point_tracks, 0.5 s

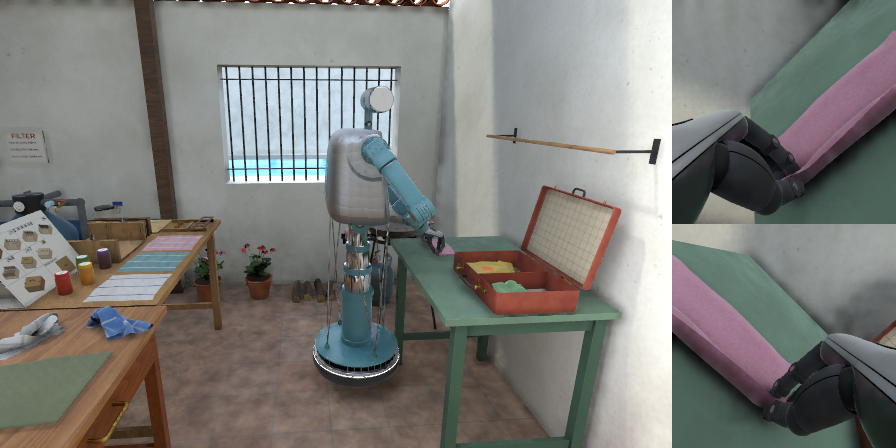R 494 132 1941, 18 94 29, 98 -19 3, 0, tips 17 38 125, 23 53 126, 2 47 124. L 477 76 2143, 18 94 28, -98 19 -3, 1, tips 17 -38 124, 23 -54 125, 5 -54 125. Base. Camera 682, 0 -96 -27
0: (433.1, 226.9, 1.907)
1: (433.7, 250.2, 1.940)
2: (437.7, 249.4, 1.941)
3: (0.017, 0.038, 0.125)
4: (0.023, 0.053, 0.126)
5: (0.002, 0.047, 0.124)
10: (420.6, 216.0, 2.109)
11: (421.3, 237.4, 2.143)
12: (425.0, 236.6, 2.143)
13: (0.017, -0.038, 0.124)
14: (0.023, -0.054, 0.125)
15: (0.005, -0.054, 0.125)
base: (0.000, 0.000, 0.000)

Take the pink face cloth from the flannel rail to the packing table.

0: (432.3, 226.7, 1.906)
1: (430.9, 250.5, 1.939)
2: (438.9, 248.9, 1.941)
3: (0.015, 0.027, 0.124)
4: (0.021, 0.067, 0.126)
5: (0.003, 0.066, 0.125)
10: (419.7, 215.8, 2.108)
11: (418.5, 237.6, 2.142)
12: (426.0, 236.1, 2.143)
13: (0.015, -0.027, 0.124)
14: (0.021, -0.067, 0.125)
15: (0.004, -0.067, 0.125)
